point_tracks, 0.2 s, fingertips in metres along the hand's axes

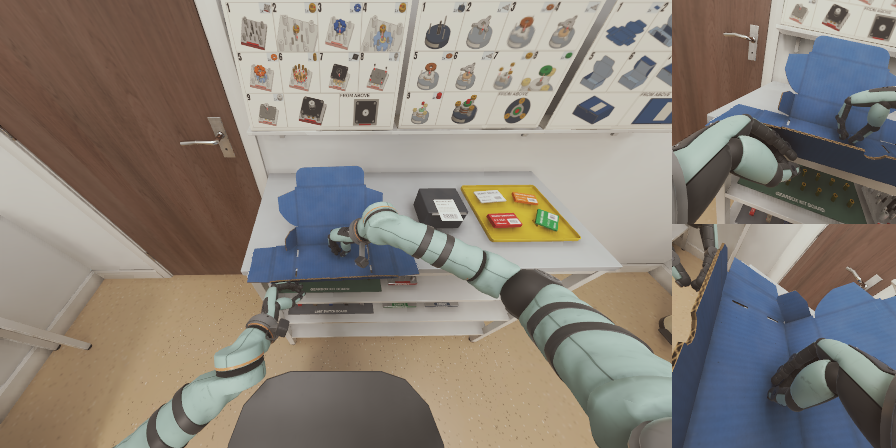R 10 80 634, 0 65 76, -83 -43 37, 3, tips 13 31 104, 18 47 105, 3 47 105. L -89 166 553, 69 -1 72, 57 63 -53, 2, tips 13 -32 104, 18 -47 105, 3 -47 106. Base. Head 0 45. Camera 549, 0 -65 -76
0: (339.1, 223.9, 0.543)
1: (341.9, 253.3, 0.630)
2: (335.1, 249.5, 0.638)
3 thumb: (0.013, 0.031, 0.104)
4 index: (0.018, 0.047, 0.105)
5 middle: (0.003, 0.047, 0.105)
10: (252.4, 303.1, 0.466)
11: (301.1, 293.8, 0.547)
12: (296.8, 286.6, 0.559)
13 thumb: (0.013, -0.032, 0.104)
14 index: (0.018, -0.047, 0.105)
15 middle: (0.003, -0.047, 0.106)
base: (0.000, 0.000, 0.000)
head: (0.001, 0.780)

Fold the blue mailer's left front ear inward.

0: (339.2, 226.1, 0.550)
1: (342.2, 255.0, 0.636)
2: (335.1, 250.9, 0.645)
3 thumb: (0.013, 0.030, 0.105)
5 middle: (0.003, 0.046, 0.105)
10: (250.2, 302.5, 0.470)
11: (299.3, 293.5, 0.550)
12: (295.0, 286.2, 0.562)
